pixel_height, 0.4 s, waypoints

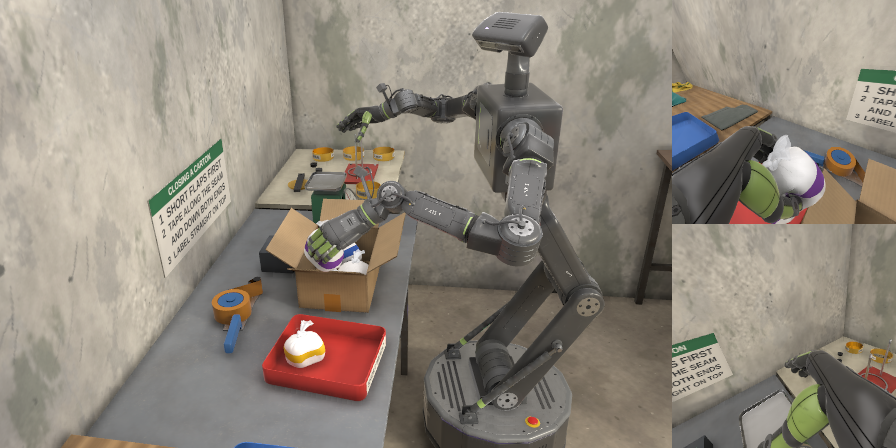R 12 598 1886, -68 67 -29, -50 -13 86, 96, tips 15 -14 122, 21 108 124, 4 108 124, -12 108 121, -28 106 101. L -72 678 1228, -46 80 38, 75 13 64, 51, tips 13 -9 124, 21 -74 125, 4 -75 126, -13 -76 121, -28 -70 109. Base. Camera 959, -2 45 89, 100 5 0

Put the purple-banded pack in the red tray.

R348132361500500500500t500500500i500500500m500501500r500500500l500500500 L321245282500500500488t502491500i500503500m500504499r501501500l500499500 B500501537
